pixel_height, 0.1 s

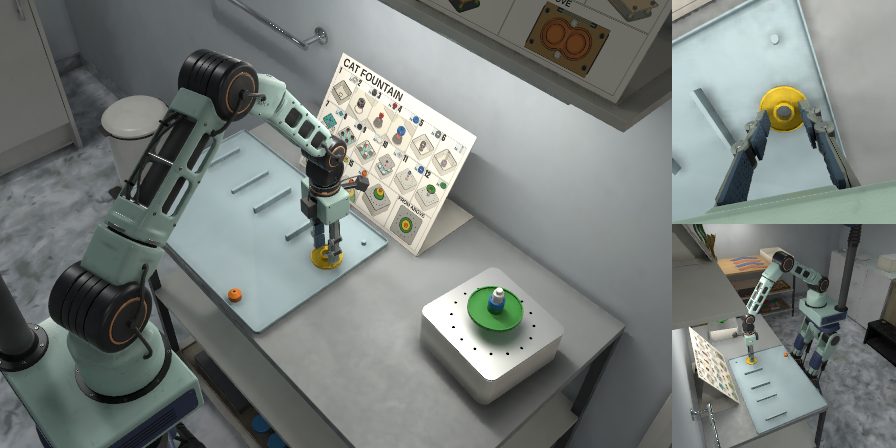R -30 1165 1054, 0 100 0, 56 0 -83, 44. Base. Camera 1205, -1 72 69, 100 1 0

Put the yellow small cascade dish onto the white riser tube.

R325247035500500500500 B500500500
